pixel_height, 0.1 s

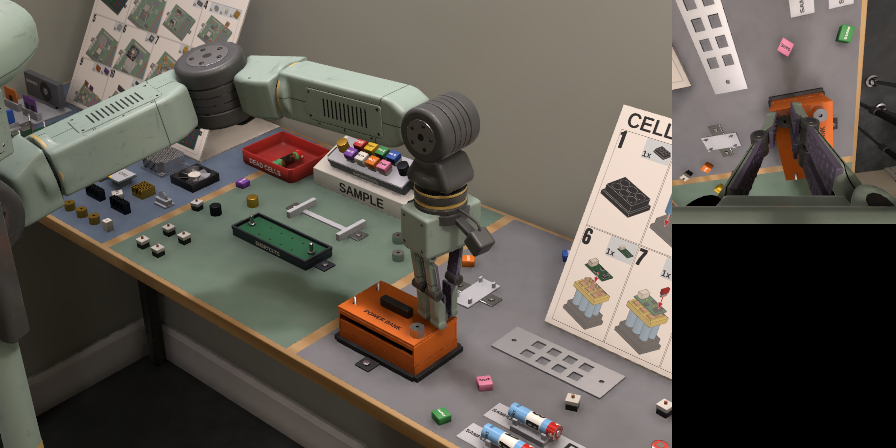R 95 782 1172, 0 100 0, -83 0 -56, 16. Base. Camera 856, -2 49 87, 100 5 0

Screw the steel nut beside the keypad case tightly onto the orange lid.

R440305073500560500493 B500500500
